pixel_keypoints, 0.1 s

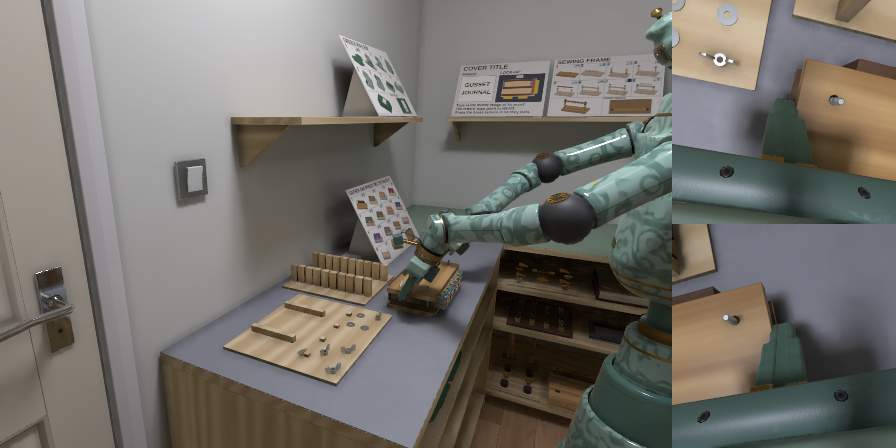R 324 119 1323, -51 69 52, 51 -25 82, 0. L 178 186 1070, -39 83 41, 47 -20 86, 0. Base. Camera 507, 0 -97 -25

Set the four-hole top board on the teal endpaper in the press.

R622518493597556491598554491 L589549509569599512567603512
